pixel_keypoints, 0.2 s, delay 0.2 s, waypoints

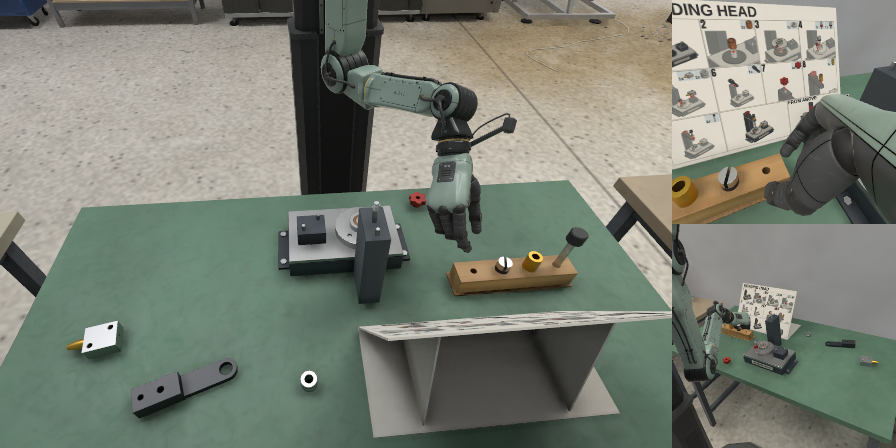R 270 23 752, 41 80 45, -55 61 -57, 23, tips 19 27 149, 20 85 150, 8 52 90, -13 49 80. Base. Camera 677, 2 -68 -73

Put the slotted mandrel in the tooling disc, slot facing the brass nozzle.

R635463484653518498650544489t500500500i499501500m500500499r500500500
